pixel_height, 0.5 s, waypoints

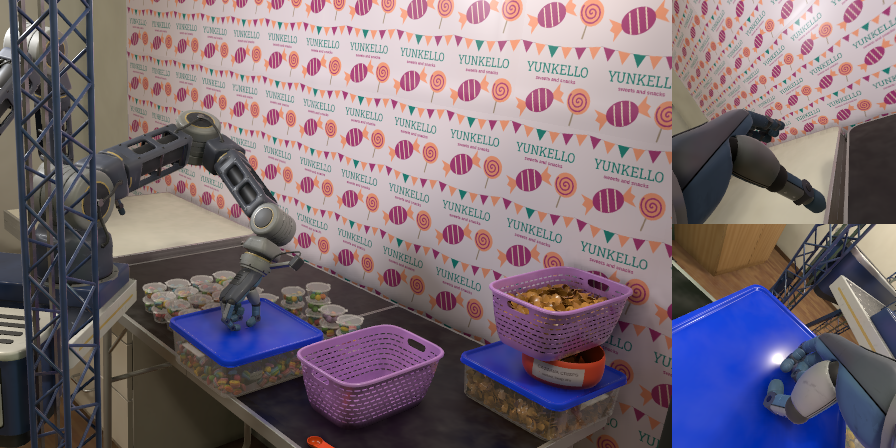R -142 607 1354, 16 98 -8, -76 7 -65, 7, tips 14 26 91, 15 53 92, 6 37 62, -8 34 55. L -505 492 1880, 52 75 40, -18 56 -81, 81, tips 13 11 103, 18 -89 104, 3 -89 105, -11 -90 102. Camera 688, 2 27 96, 100 -7 0

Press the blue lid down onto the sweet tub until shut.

R240331073501500500504t500500500i498507505m500500500r500500500 L129196197t500500500
